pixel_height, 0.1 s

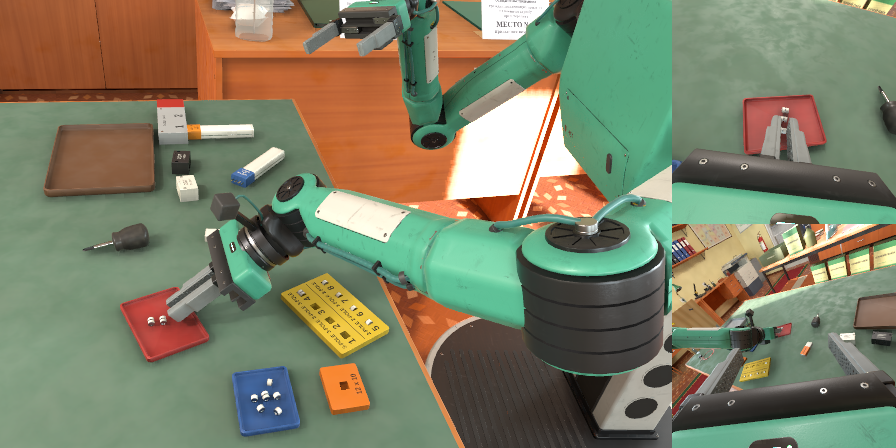R 32 304 927, -62 28 -74, -68 28 68, 110. L -148 539 565, -75 62 -24, -31 0 95, 9. Camera 568, 6 57 82, 100 -10 0

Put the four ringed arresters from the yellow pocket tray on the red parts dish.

R336045264500500500500 L178309023500500500497
